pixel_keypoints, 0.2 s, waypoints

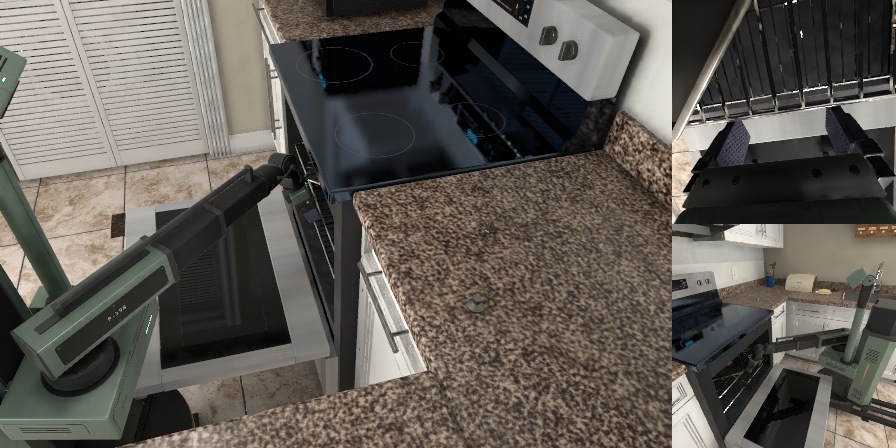R -79 -54 1621, 39 60 70, 26 66 -71, 94. Base. Camera 1054, 0 -73 -68

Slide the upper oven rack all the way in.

R447435497461457497470492497 B500500500
